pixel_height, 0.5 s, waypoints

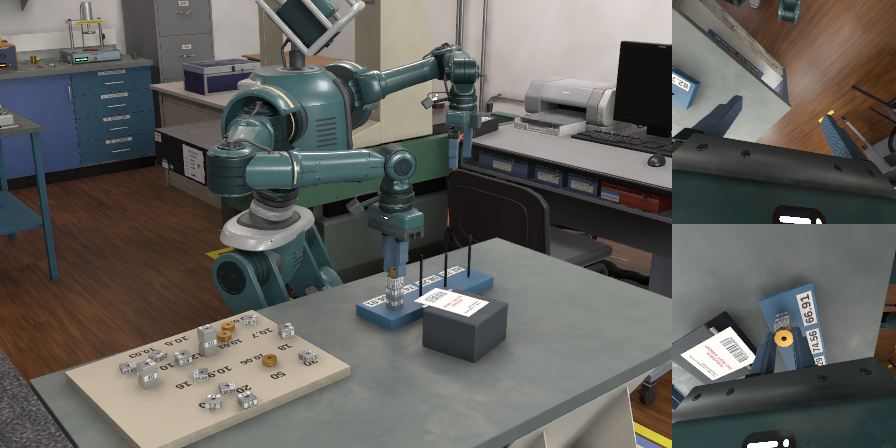R 105 568 1411, 0 100 0, -59 0 80, 23. L 297 469 1877, 0 100 0, 41 0 91, 110. Base. Camera 678, 0 32 95, 100 1 0

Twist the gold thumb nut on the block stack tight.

R394266111500467501515 L459157209 B500500500
